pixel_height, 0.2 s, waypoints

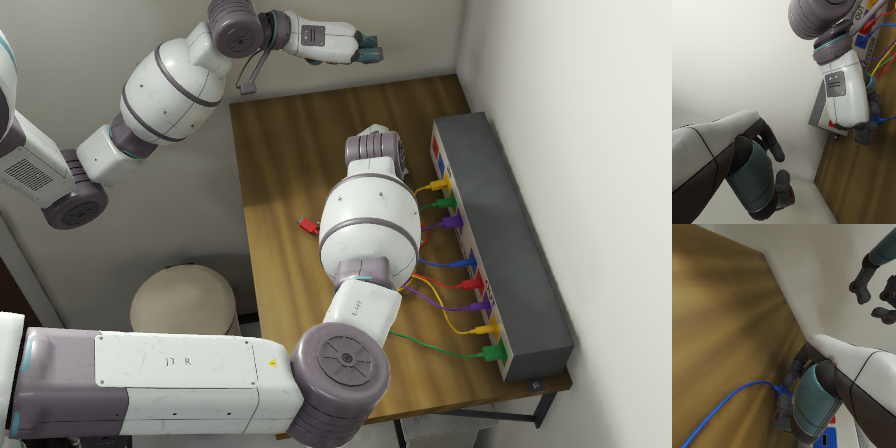R 102 1194 976, 45 88 14, -28 0 96, 4, tips 24 40 134, 27 73 135, 9 56 78. L 34 1025 1110, 47 72 51, -88 36 30, 5, tips 24 -40 133, 27 -77 135, 9 -54 93. Base. Camera 1205, -1 81 59, 100 1 0

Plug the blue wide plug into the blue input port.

R394175008500500500496t501505497i501496498m500500500 L358057179t500501500i500500500m500500500
